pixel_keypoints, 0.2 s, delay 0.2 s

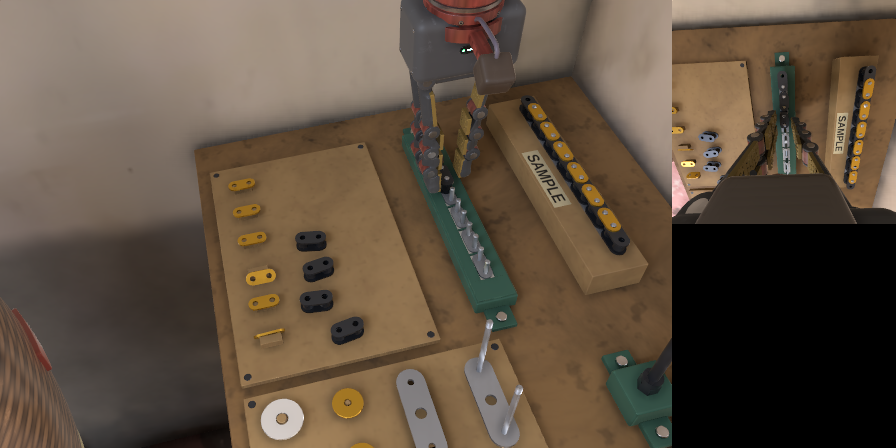R 111 -64 657, 5 64 77, 97 -20 10, 23. Base. Camera 1281, -6 -64 -76

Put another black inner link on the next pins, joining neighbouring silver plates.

R584259448556411463600415448 B500500500
